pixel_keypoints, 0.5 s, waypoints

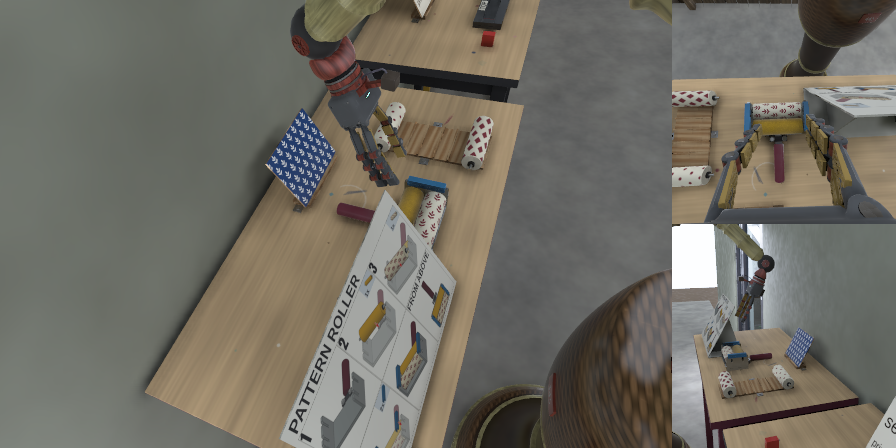R 108 -118 807, 50 65 57, -39 75 -53, 70. Base. Camera 839, -13 -57 -81

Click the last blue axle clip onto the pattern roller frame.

done
